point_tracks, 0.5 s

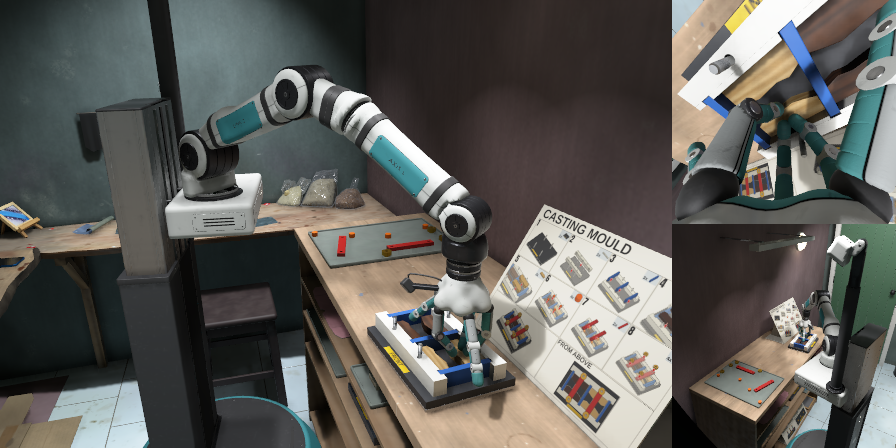R 230 230 923, 4 95 32, 94 -14 30, 11, tips 0 -14 147, 113 -37 129, 8 11 147, -8 11 147, -113 -37 129. Base. Camera 584, -3 -94 -33
0: (461.4, 288.2, 0.884)
1: (451.2, 348.3, 0.919)
2: (465.7, 344.7, 0.928)
3: (0.000, -0.014, 0.147)
4: (0.113, -0.037, 0.129)
5: (0.008, 0.011, 0.147)
6: (-0.008, 0.011, 0.147)
7: (-0.113, -0.037, 0.129)
base: (0.000, 0.000, 0.000)

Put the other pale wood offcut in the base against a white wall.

0: (461.6, 286.0, 0.883)
1: (449.6, 346.5, 0.917)
2: (467.7, 342.2, 0.928)
4: (0.113, -0.036, 0.129)
5: (0.010, 0.016, 0.149)
6: (-0.011, 0.016, 0.149)
